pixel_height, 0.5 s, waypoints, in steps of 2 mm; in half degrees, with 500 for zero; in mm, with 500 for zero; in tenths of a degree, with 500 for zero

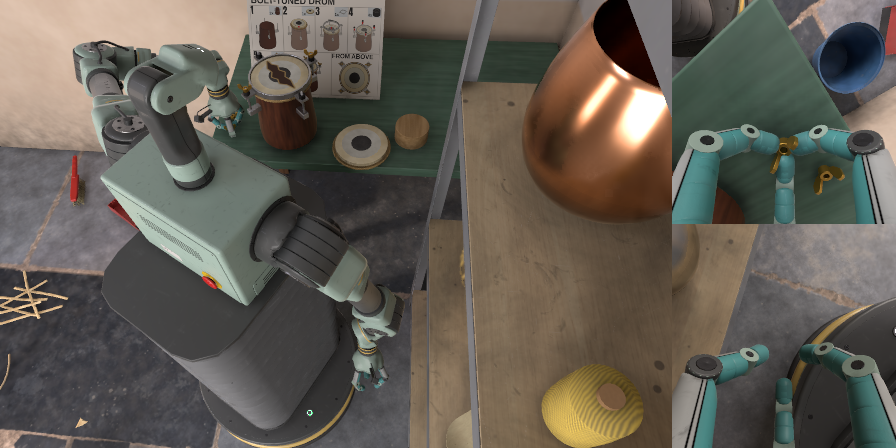R 36 1506 352, 2 91 -42, -94 15 30, 36, tips 0 -26 146, 22 13 147, -22 13 147. L -375 1066 1022, 0 100 -1, -98 0 20, 10, tips 0 14 131, 12 -7 132, -10 -5 130. Base. Camera 1839, -4 85 53, 100 4 0

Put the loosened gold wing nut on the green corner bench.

R368381167500500500501t500500501i501500500m500500500 L232132379501500500490t500498499i492505494m505500497 B500500500
